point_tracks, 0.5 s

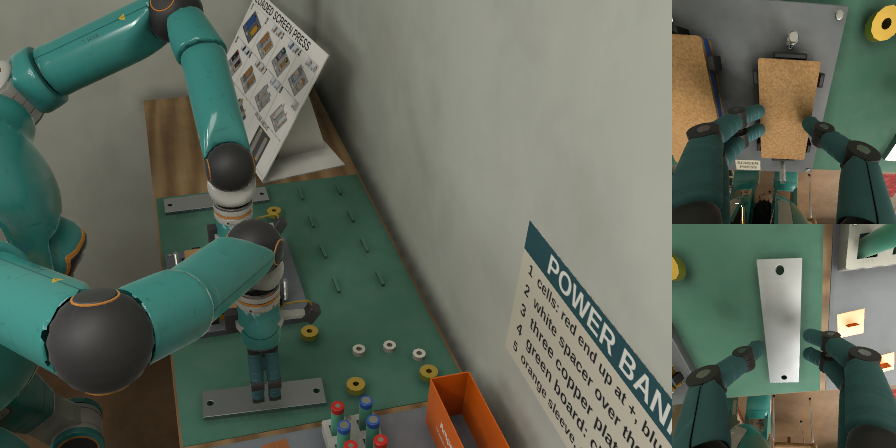R -104 220 1100, -1 81 58, 19 57 -80, 41, tips 0 -30 145, 12 29 147, -12 29 147. L -161 108 1267, -2 82 57, 25 56 -79, 40, tips 0 29 145, 12 -29 147, -12 -29 147. Base. Camera 1690, 1 -82 -58
0: (257.8, 314.0, 1.031)
1: (259.9, 361.1, 1.125)
2: (264.7, 392.3, 1.076)
3: (0.000, -0.030, 0.145)
4: (0.012, 0.029, 0.147)
5: (-0.012, 0.029, 0.147)
10: (233.7, 229.1, 1.199)
11: (240.5, 300.1, 1.243)
12: (235.1, 277.3, 1.291)
13: (0.000, 0.029, 0.145)
14: (0.012, -0.029, 0.147)
15: (-0.012, -0.029, 0.147)
base: (0.000, 0.000, 0.000)

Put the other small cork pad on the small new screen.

0: (258.2, 318.7, 1.036)
1: (260.4, 365.2, 1.130)
2: (264.8, 396.6, 1.081)
10: (233.5, 229.4, 1.197)
11: (240.0, 297.2, 1.248)
12: (236.0, 280.0, 1.284)
13: (0.000, 0.026, 0.144)
14: (0.012, -0.027, 0.146)
15: (-0.012, -0.027, 0.146)
